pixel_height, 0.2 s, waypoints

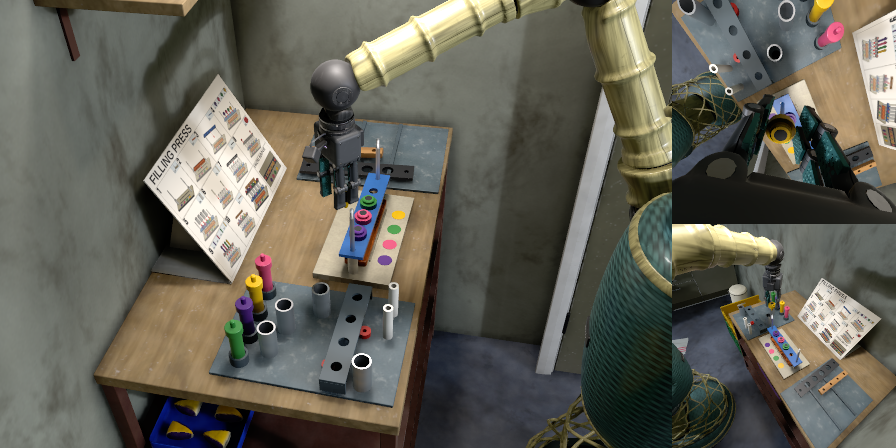R -23 882 1100, 0 100 -1, -54 1 84, 36. Camera 1140, -2 66 75, 100 3 0

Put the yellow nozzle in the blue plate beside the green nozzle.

R345179252501482500494
